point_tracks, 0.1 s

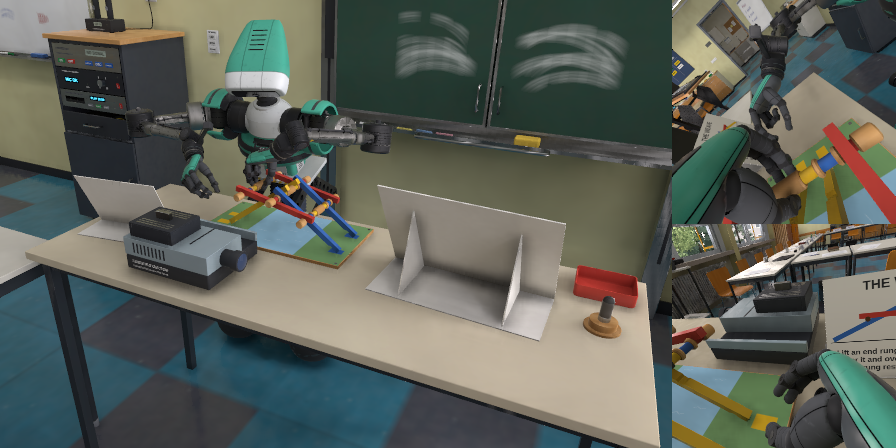R -384 -102 1701, 64 77 -2, -44 35 -83, 28, tips 15 25 124, 24 68 125, 6 68 125, -10 40 66, -21 39 59. L -228 -118 1627, -20 85 48, 88 37 -30, 16, tips 15 -30 124, 24 -61 125, 6 -61 125, -10 -43 56, -22 -42 51. Base. Camera 715, 2 -91 -42
0: (185.9, 160.3, 1.703)
1: (215.3, 187.8, 1.720)
2: (205.6, 192.3, 1.681)
3: (0.015, 0.025, 0.124)
4: (0.024, 0.068, 0.125)
5: (0.006, 0.068, 0.125)
6: (-0.010, 0.040, 0.066)
7: (-0.021, 0.039, 0.059)
10: (263.4, 145.6, 1.569)
11: (263.1, 185.1, 1.621)
12: (252.9, 180.8, 1.632)
13: (0.015, -0.030, 0.124)
14: (0.024, -0.061, 0.125)
15: (0.006, -0.061, 0.125)
16: (-0.010, -0.043, 0.056)
17: (-0.022, -0.042, 0.051)
base: (0.000, 0.000, 0.000)

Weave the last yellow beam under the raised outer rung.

0: (169.0, 159.7, 1.705)
1: (198.6, 187.1, 1.723)
2: (188.5, 191.7, 1.683)
3: (0.015, 0.026, 0.124)
4: (0.024, 0.067, 0.125)
10: (263.5, 145.3, 1.569)
11: (261.1, 184.0, 1.624)
12: (255.1, 181.5, 1.630)
13: (0.018, -0.049, 0.118)
14: (0.022, -0.051, 0.122)
15: (0.006, -0.053, 0.121)
16: (-0.011, -0.043, 0.056)
